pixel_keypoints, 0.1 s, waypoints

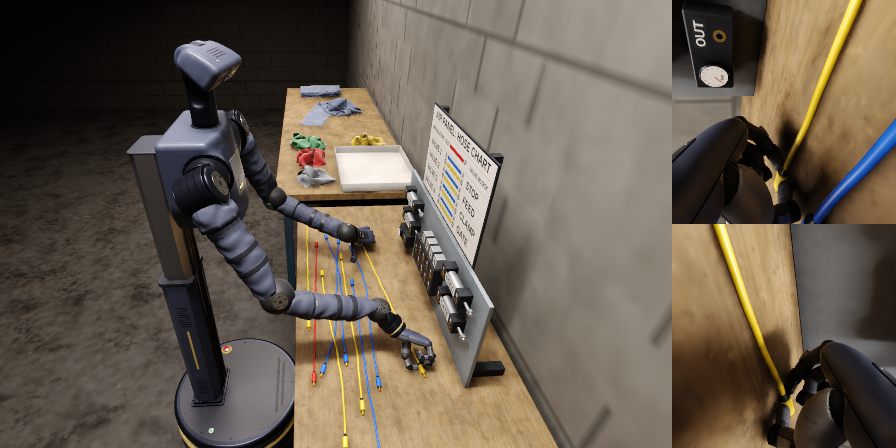R 253 435 1154, 15 98 -16, 97 -12 19, 3, tips 17 33 106, 18 60 108, 6 43 74, -10 40 66, -21 39 59. L 112 86 1690, -16 26 95, -98 11 -19, 3, tips 17 -33 106, 18 -60 108, 6 -43 74, -10 -41 66, -21 -39 59. Base. Camera 989, 1 -84 -54

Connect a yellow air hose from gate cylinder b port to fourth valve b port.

R577657500581719501586718500t501508495i502491495m500500498r500500498l499500499 L531520501523530502525529500t501492495i502509495m500499499r500500498l500500499 B500500501
